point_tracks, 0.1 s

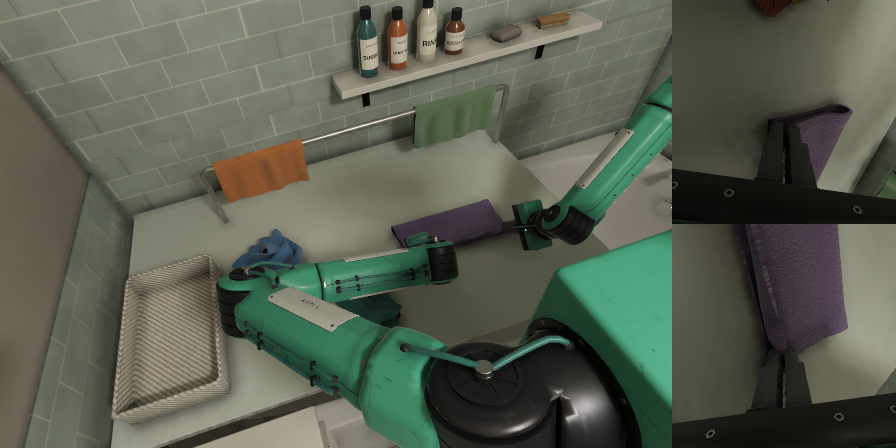R 444 7 996, -15 4 99, -26 -97 0, 4. L 195 80 971, -4 2 100, -34 -94 1, 3. Base. Camera 820, -13 -66 -74
0: (537.8, 223.8, 0.878)
1: (508.0, 230.1, 0.996)
2: (505.6, 221.1, 0.996)
10: (425.4, 257.9, 0.851)
11: (410.7, 250.3, 0.971)
12: (413.9, 259.1, 0.971)
base: (0.000, 0.000, 0.000)

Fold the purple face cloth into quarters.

0: (538.1, 223.8, 0.877)
1: (508.5, 229.7, 0.996)
2: (506.3, 221.3, 0.996)
10: (425.9, 258.5, 0.851)
11: (411.3, 251.5, 0.971)
12: (414.1, 259.0, 0.971)
